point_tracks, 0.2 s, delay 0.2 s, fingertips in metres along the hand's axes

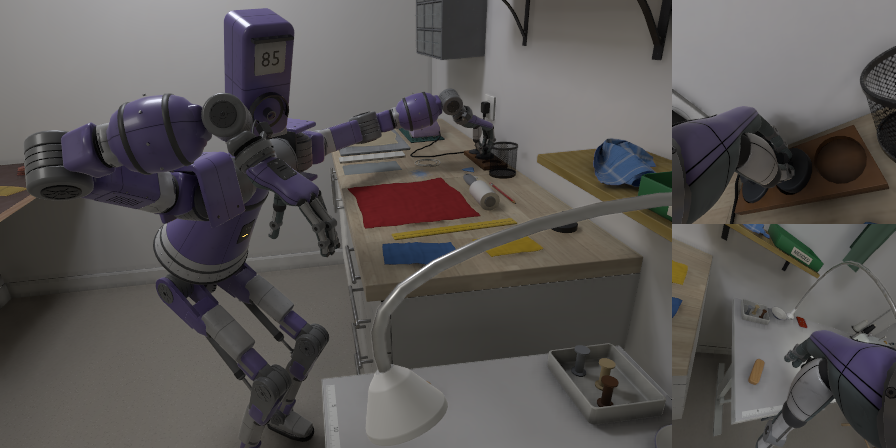R -55 23 763, 8 91 40, 86 14 -49, 96, tips 15 -12 123, 21 106 124, 4 106 125, -13 107 122. L 513 -256 1612, 19 88 44, -92 32 -23, 7, tips 15 -41 124, 21 -63 125, 4 -62 125, -13 -58 122. Base. Camera 1368, -8 -91 -40
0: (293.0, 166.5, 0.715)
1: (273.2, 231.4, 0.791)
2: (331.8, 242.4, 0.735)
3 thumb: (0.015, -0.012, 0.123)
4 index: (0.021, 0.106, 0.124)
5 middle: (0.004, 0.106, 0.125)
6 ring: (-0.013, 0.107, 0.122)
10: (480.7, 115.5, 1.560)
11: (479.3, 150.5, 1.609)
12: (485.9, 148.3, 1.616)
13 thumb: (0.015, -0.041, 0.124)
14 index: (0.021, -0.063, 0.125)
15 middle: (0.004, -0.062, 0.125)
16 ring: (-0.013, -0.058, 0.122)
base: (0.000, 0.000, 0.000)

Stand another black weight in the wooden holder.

0: (292.8, 166.6, 0.714)
1: (273.1, 231.5, 0.791)
2: (331.6, 242.4, 0.735)
10: (480.5, 116.7, 1.562)
11: (480.2, 151.3, 1.612)
12: (485.0, 149.7, 1.616)
13 thumb: (0.016, -0.051, 0.121)
14 index: (0.021, -0.057, 0.124)
15 middle: (0.004, -0.058, 0.124)
